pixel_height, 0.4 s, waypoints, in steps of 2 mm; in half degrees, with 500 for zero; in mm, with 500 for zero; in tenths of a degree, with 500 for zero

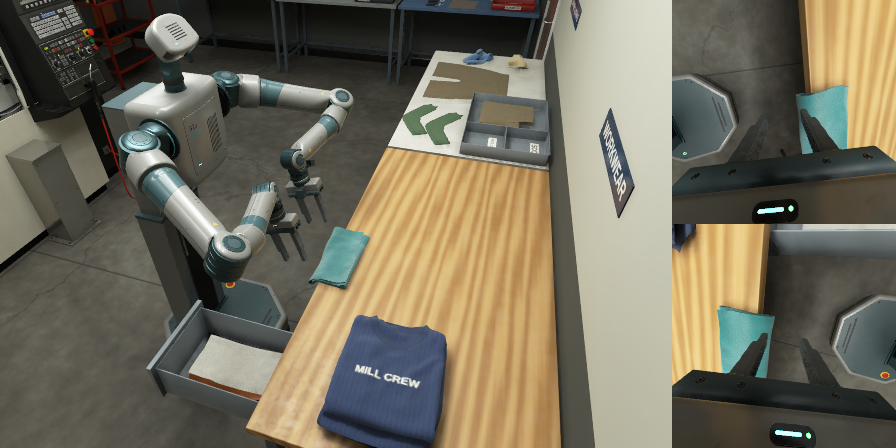R -161 1054 1114, 29 95 -10, -90 31 31, 61. L -91 1054 1322, 29 95 -10, 90 -31 -31, 61. Base. Camera 1941, -1 63 77, 100 2 0

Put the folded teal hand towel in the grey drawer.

R295256443497500490503 L317218443497500490504 B500500500
